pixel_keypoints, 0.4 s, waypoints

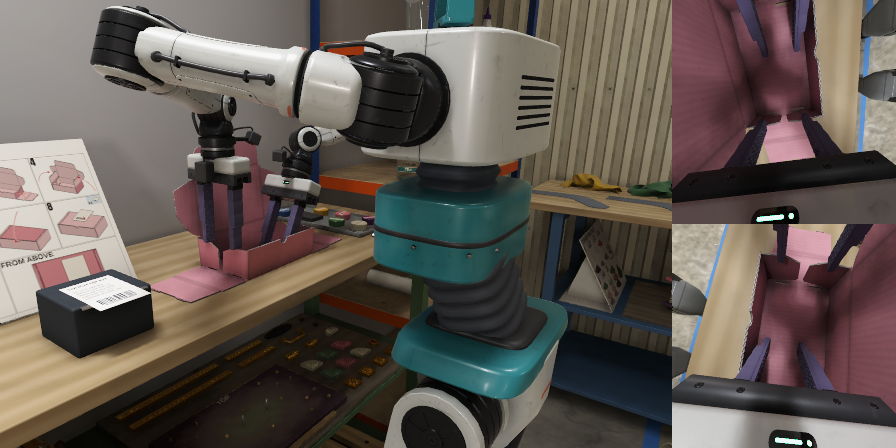R -138 58 1094, -26 96 -10, -82 -16 55, 50. L -227 30 978, -1 96 26, 81 16 -56, 66. Base. Camera 361, 1 -97 -26

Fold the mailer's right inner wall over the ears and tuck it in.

R452470503451551502425541506 L381447507402540500371530505 B500500500
